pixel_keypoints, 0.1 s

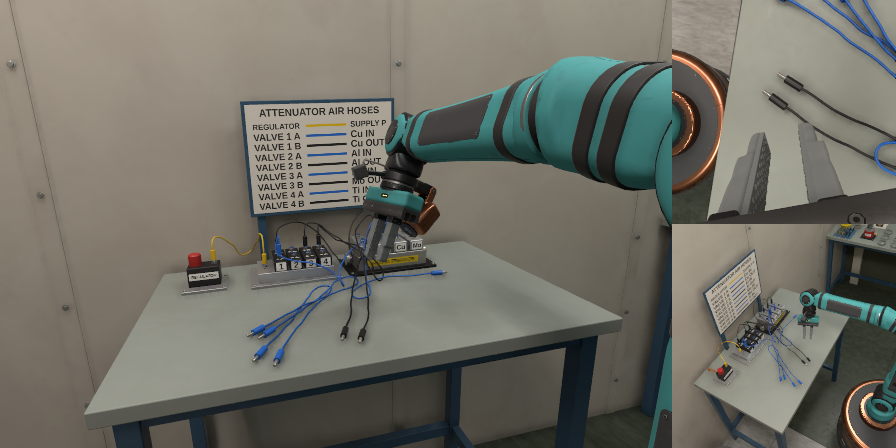R 77 55 719, -30 95 0, -56 -18 81, 24. Camera 380, -4 -97 -24

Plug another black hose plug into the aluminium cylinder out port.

R560455495549550494534542494
